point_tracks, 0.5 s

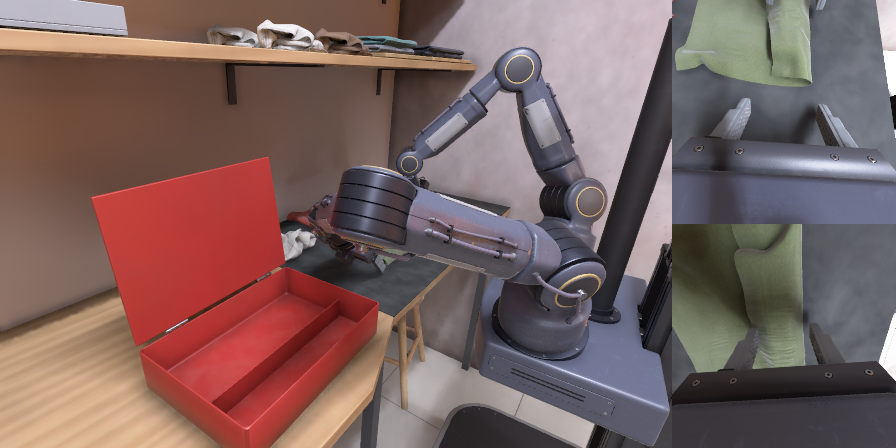R 186 43 1071, -2 93 38, 78 25 -58, 61. L 76 95 955, 40 50 77, 77 26 -58, 80. Base. Camera 471, 2 -93 -38
0: (404.7, 197.8, 1.026)
1: (388.4, 234.3, 1.094)
2: (413.6, 242.3, 1.048)
10: (346.9, 238.2, 0.863)
11: (381.8, 267.1, 0.926)
12: (349.2, 254.5, 0.984)
base: (0.000, 0.000, 0.000)

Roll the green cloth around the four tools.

0: (404.6, 200.7, 1.029)
1: (388.5, 237.0, 1.098)
2: (413.6, 244.9, 1.051)
10: (346.9, 238.3, 0.863)
11: (381.7, 267.1, 0.926)
12: (349.2, 254.5, 0.984)
